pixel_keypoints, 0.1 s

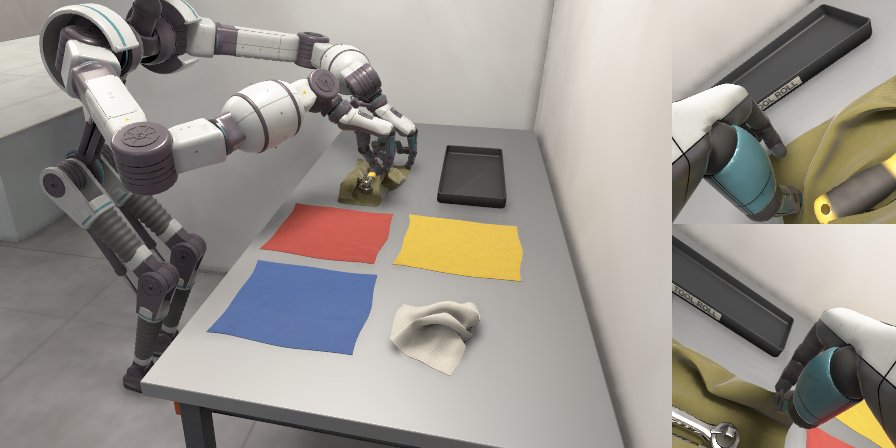R 116 -142 1397, 20 89 40, 96 -10 -26, 0, tips 21 50 152, 25 68 154, 9 56 78. L 181 -183 1623, -1 90 44, -96 -13 25, 25, tips 21 -26 154, 22 -89 155, 9 -55 93. Base. Camera 1435, 0 -90 -44

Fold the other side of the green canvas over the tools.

R536347500t504530486i506471485m500500501 L562350502551407502568411501t501499499i499499500m500500499
